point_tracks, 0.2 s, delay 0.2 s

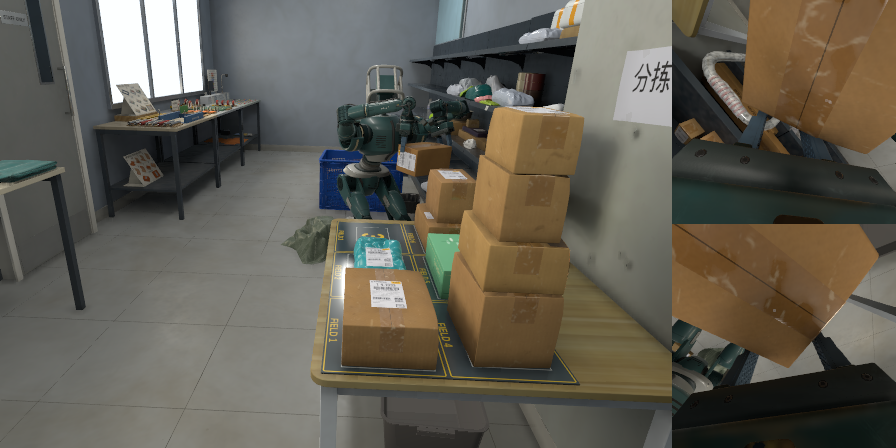R 319 -359 2076, -8 94 34, -22 32 -92, 73. L 536 -365 2127, 21 98 4, -51 7 86, 44. Base. Camera 1307, 3 -94 -34
0: (405.6, 121.8, 2.035)
1: (403.0, 145.9, 2.119)
2: (401.4, 149.1, 2.034)
10: (440.3, 123.7, 2.122)
11: (440.5, 149.5, 2.154)
12: (450.1, 146.6, 2.099)
base: (0.000, 0.000, 0.000)

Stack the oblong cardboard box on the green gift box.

0: (406.3, 121.2, 2.040)
1: (403.8, 145.4, 2.121)
2: (402.7, 148.3, 2.039)
10: (438.9, 123.1, 2.119)
11: (439.1, 149.0, 2.151)
12: (448.7, 146.0, 2.097)
base: (-0.016, -0.062, 0.040)
